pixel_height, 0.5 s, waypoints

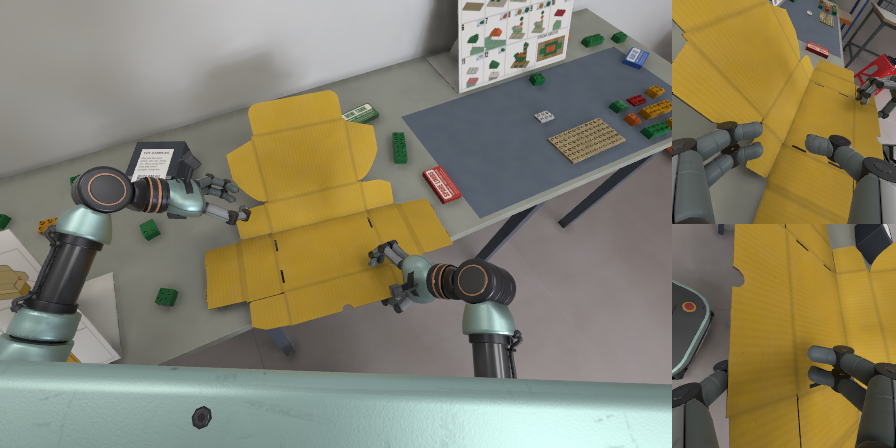R 86 657 253, -61 72 34, -22 -56 80, 46, tips 0 -32 129, 12 31 131, -12 31 131. L -190 557 373, 70 63 34, 58 -22 -78, 40, tips 0 29 129, 12 -28 131, -12 -28 131. Base. Head 2 60. Camera 683, 0 87 50, 100 0 0

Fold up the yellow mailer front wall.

R376275026500500500501t500500501i500500500m500500501 L265217119543548529501t500499500i500500500m500500500 B500500500
